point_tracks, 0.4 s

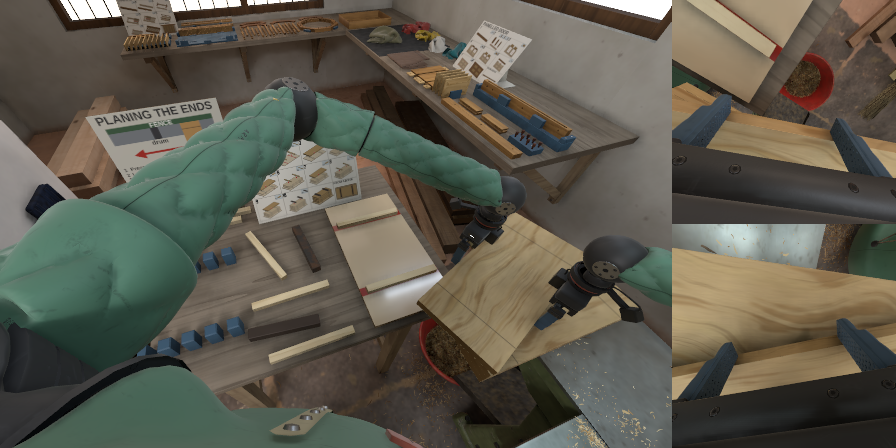R 521 204 667, 2 67 74, -77 49 -41, 110. L 375 69 783, 0 64 77, 77 -49 41, 110. Base. Head 16 49. Camera 1579, -1 -65 -76
0: (583.1, 282.0, 0.578)
1: (562.7, 291.6, 0.694)
2: (538.6, 324.6, 0.640)
10: (485.4, 220.1, 0.690)
11: (480.1, 235.8, 0.809)
12: (453.8, 260.0, 0.756)
base: (0.000, 0.000, 0.000)
head: (0.278, 0.851)

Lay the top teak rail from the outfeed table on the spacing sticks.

0: (536.0, 246.3, 0.631)
1: (514.2, 255.1, 0.759)
2: (507.5, 293.3, 0.686)
10: (444.4, 213.9, 0.699)
11: (438.5, 227.1, 0.827)
12: (425.1, 259.0, 0.753)
head: (0.275, 0.849)
